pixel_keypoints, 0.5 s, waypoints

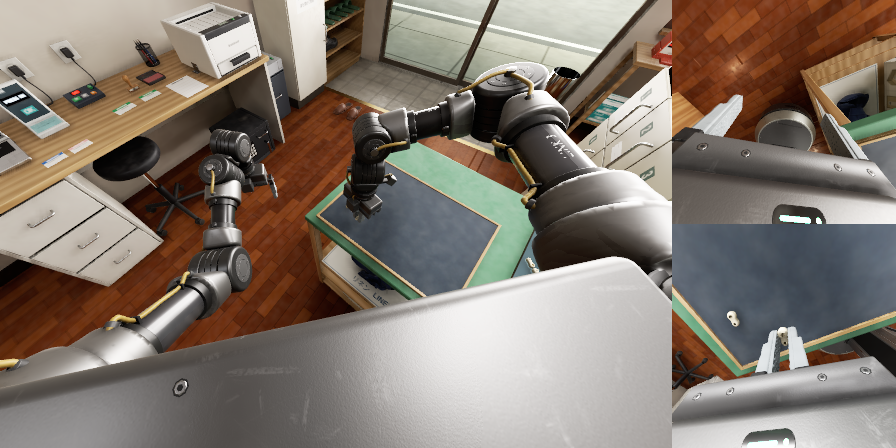R 72 -25 708, 0 50 86, 61 68 -40, 13. L -263 -89 741, 0 51 86, 98 -17 10, 110. Base. Camera 662, 0 -51 -86

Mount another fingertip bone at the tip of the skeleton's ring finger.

R585467462571497466572505469 L407420500440454500400463500 B500500500
